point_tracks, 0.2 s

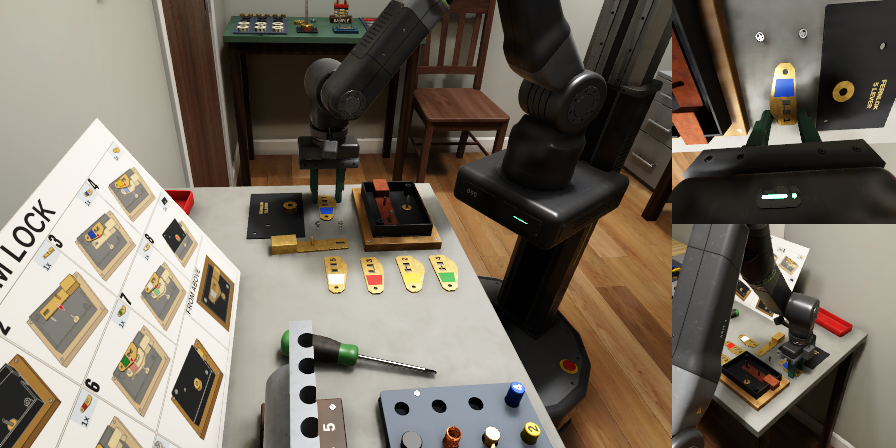R -19 -56 898, -4 82 58, -99 4 -13, 36. Base. Camera 489, 3 -81 -58
0: (327.4, 139.6, 0.829)
1: (339.6, 194.5, 0.902)
2: (311.6, 195.4, 0.895)
base: (0.000, 0.000, 0.000)

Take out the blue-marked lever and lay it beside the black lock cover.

0: (327.5, 139.9, 0.830)
1: (343.2, 194.6, 0.903)
2: (307.8, 195.7, 0.894)
